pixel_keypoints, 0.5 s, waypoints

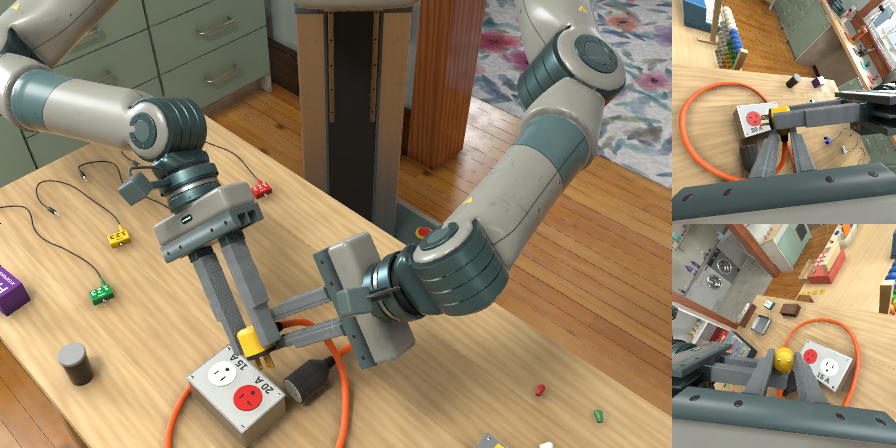R -92 129 745, 39 92 -4, -72 33 61, 35. L -72 123 770, -72 32 61, -39 -92 1, 21. Camera 745, -1 -71 -70

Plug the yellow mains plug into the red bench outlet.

R378523500432662504406675496 L515616497430620497448686497
